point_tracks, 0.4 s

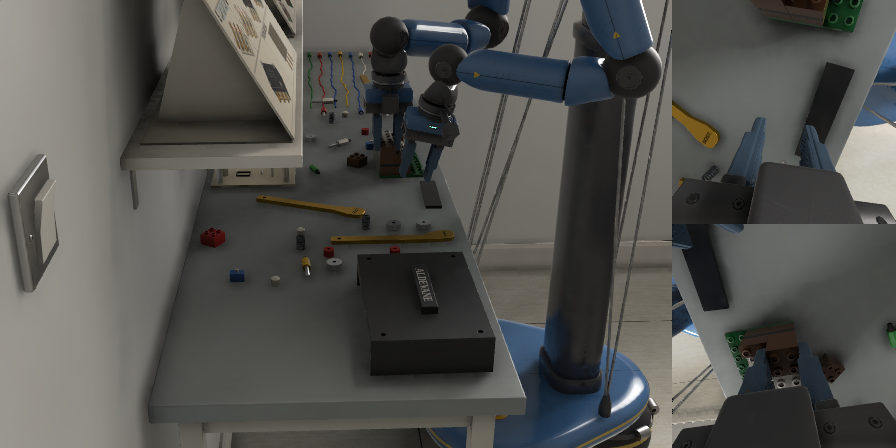R 106 -166 1905, 1 91 42, -100 4 -6, 30. L 155 -103 1797, -23 84 49, 97 17 17, 38. Base. Camera 1505, -1 -91 -42
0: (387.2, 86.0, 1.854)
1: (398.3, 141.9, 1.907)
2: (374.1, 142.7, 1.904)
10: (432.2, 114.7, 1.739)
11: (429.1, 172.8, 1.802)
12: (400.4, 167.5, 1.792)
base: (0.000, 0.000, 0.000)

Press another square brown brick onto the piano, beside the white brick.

0: (387.3, 85.7, 1.855)
1: (402.0, 141.6, 1.908)
2: (370.5, 142.6, 1.904)
10: (431.8, 114.5, 1.739)
11: (428.8, 172.7, 1.802)
12: (400.0, 167.4, 1.792)
